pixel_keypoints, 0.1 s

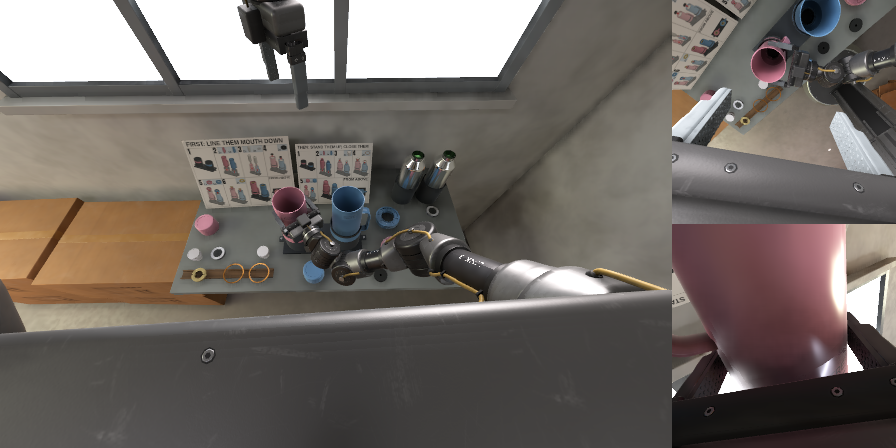R -154 -60 753, -59 -71 39, -81 52 -28, 104. L -91 -253 410, 0 50 87, 57 71 -41, 100. Base. Camera 873, 0 -49 -87

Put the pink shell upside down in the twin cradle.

R473511504470460507436489502 L433158502466317501435271501
